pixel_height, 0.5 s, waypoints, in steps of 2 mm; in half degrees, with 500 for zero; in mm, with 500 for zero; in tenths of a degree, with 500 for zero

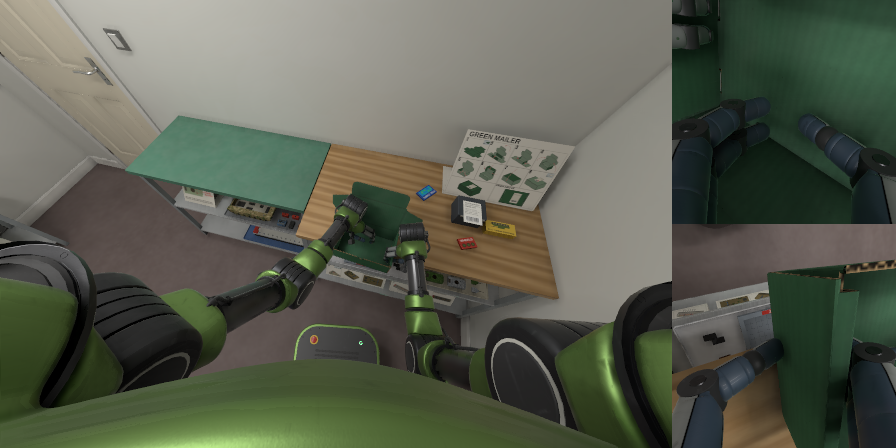R 228 876 333, -35 93 11, -88 -37 29, 4, tips 0 -8 141, 12 13 145, -12 13 145. L 132 873 424, 56 82 -12, -80 57 19, 22, tips 0 20 145, 12 -19 146, -12 -18 147. Base. Camera 1702, 0 87 50, 100 0 0

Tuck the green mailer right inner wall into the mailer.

R391258416508500523496t500520490i500484493m500484493 L365240408499500500531t500530504i500500500m500500500 B500500500
